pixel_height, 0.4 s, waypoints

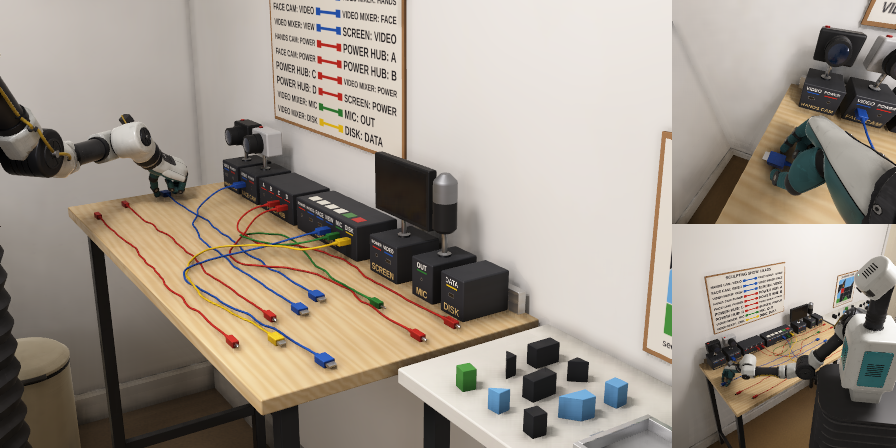R -433 584 2099, -25 87 43, 87 0 49, 17, tips 15 24 125, 15 69 126, 6 44 74, -10 40 66, -21 39 59. Base. Camera 600, -1 31 95, 100 3 0

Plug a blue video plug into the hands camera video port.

R166190015500500500488t500507499i501489499m500500500r500500500l500500499 B500500500
